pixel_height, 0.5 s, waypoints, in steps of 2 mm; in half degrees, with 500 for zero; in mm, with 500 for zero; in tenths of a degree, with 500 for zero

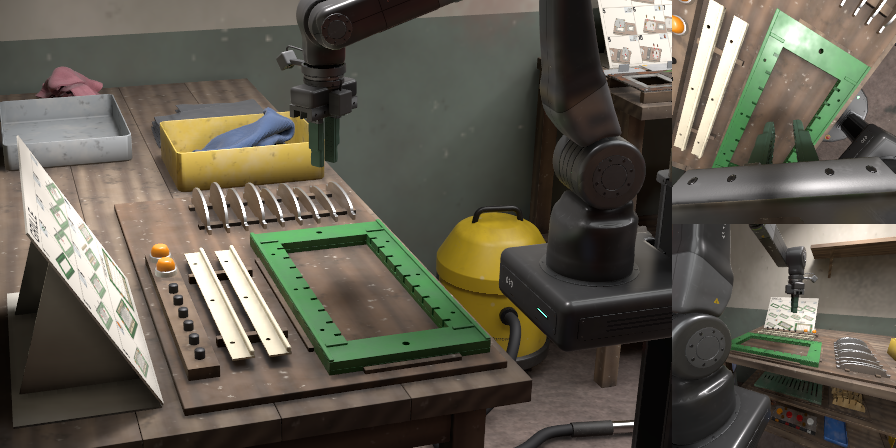R -17 551 1711, 1 100 -1, 65 0 76, 23. Base. Camera 1625, 0 36 93, 100 0 0

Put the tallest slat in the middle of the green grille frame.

R252153514501538501500 B500500500
